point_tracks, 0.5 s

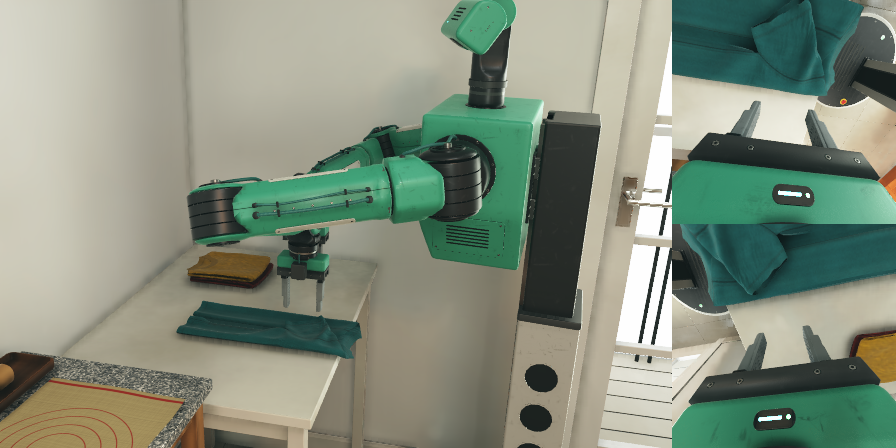R -79 108 1757, -3 95 32, -98 -10 20, 55. L -77 184 1567, -3 95 31, 97 10 -21, 67. Base. Camera 1586, 3 -95 -32
0: (305.2, 220.9, 1.719)
1: (318.4, 266.3, 1.750)
2: (290.6, 263.2, 1.765)
10: (302.4, 254.0, 1.530)
11: (320.1, 304.8, 1.558)
12: (283.9, 300.2, 1.577)
base: (0.000, 0.000, 0.000)

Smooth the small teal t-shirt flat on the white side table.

0: (324.1, 246.5, 1.691)
1: (341.3, 292.7, 1.720)
2: (305.0, 288.4, 1.739)
10: (312.5, 277.3, 1.544)
11: (330.7, 327.4, 1.573)
12: (292.1, 322.2, 1.591)
